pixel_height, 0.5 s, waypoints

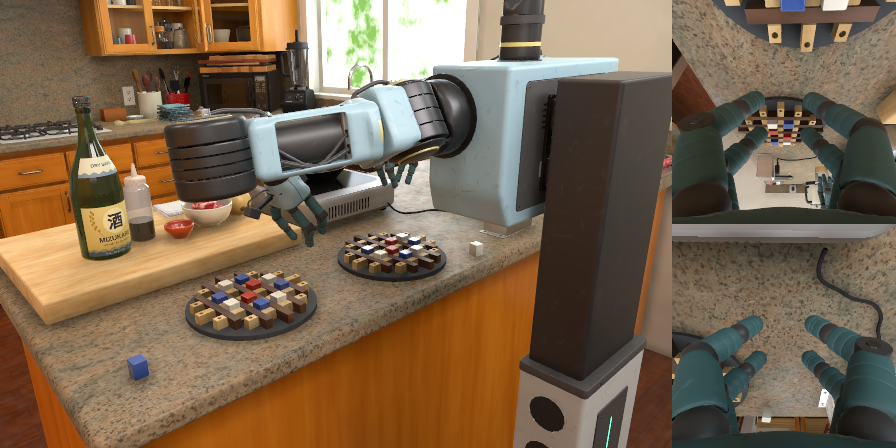R 154 349 1391, 0 100 0, 74 0 67, 34, tips 19 -25 131, 19 25 131, -19 25 131, -19 -25 131. L -65 341 969, 33 89 31, -68 0 73, 32, tips 18 24 131, 19 -24 131, -19 -24 131, -19 24 131. Base. Camera 469, -1 32 95, 100 2 0

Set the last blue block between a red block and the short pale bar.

R395179120500500500501t500500500i500500500m500499499r500500500 L213277103496500504501t500500500i500500500m500500500r500500500 B500500500
